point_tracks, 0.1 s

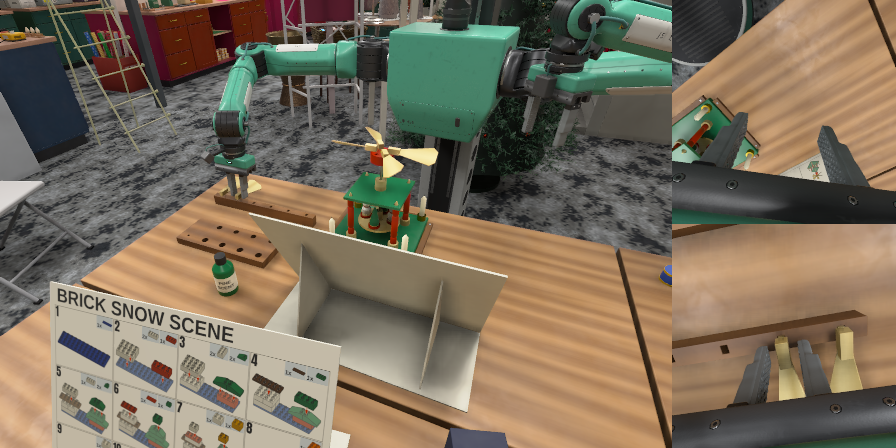R -291 -94 1123, -1 85 52, -92 -22 34, 28. L 418 -184 754, 2 82 57, 36 53 -77, 70. Base. Camera 606, -3 -82 -57
0: (232.9, 153.9, 1.060)
1: (244.9, 193.3, 1.115)
2: (231.6, 190.3, 1.131)
10: (561.5, 68.9, 0.685)
11: (560.8, 139.6, 0.720)
12: (525.5, 124.4, 0.789)
base: (0.000, 0.000, 0.000)

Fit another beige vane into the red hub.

0: (232.9, 153.9, 1.061)
1: (241.1, 192.4, 1.120)
2: (235.5, 191.1, 1.127)
10: (561.6, 69.0, 0.686)
11: (560.8, 139.7, 0.720)
12: (525.5, 124.5, 0.789)
